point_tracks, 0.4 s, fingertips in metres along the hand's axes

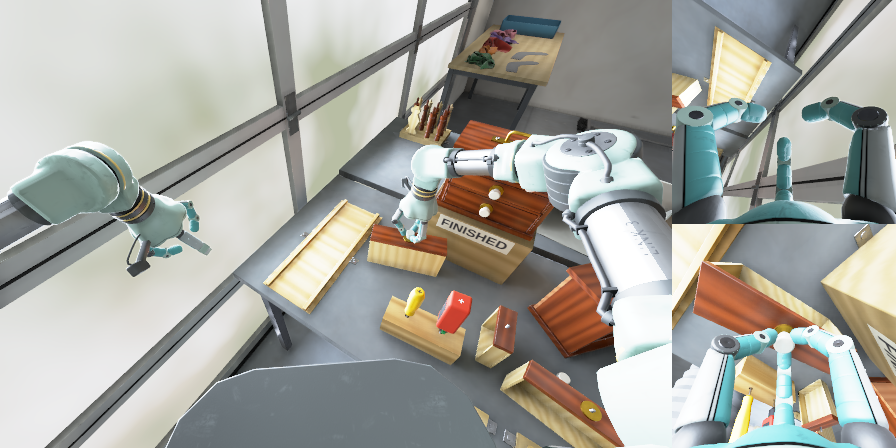R 214 26 779, 0 68 74, 97 19 -17, 18, tips 0 -17 145, 15 8 145, -15 9 145. L -301 40 572, 12 43 89, -85 51 -13, 43, tips 0 30 132, 26 -14 132, -25 -15 132. Base. Head -4 47. Camera 1512, 0 -68 -73
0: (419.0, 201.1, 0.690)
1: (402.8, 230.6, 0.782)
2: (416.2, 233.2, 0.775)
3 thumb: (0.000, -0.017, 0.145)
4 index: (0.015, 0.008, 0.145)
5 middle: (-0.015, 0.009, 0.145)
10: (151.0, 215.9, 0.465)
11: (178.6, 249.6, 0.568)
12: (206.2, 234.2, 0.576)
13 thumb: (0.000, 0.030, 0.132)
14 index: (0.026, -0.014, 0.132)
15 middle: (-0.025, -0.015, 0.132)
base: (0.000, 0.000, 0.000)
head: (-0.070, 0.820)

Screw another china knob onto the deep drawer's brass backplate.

0: (419.0, 201.7, 0.691)
1: (402.7, 231.1, 0.783)
2: (416.4, 233.8, 0.776)
3 thumb: (0.000, -0.018, 0.146)
4 index: (0.016, 0.009, 0.145)
5 middle: (-0.016, 0.010, 0.145)
10: (151.0, 215.8, 0.465)
11: (178.6, 249.5, 0.568)
12: (206.1, 234.1, 0.576)
head: (-0.071, 0.820)
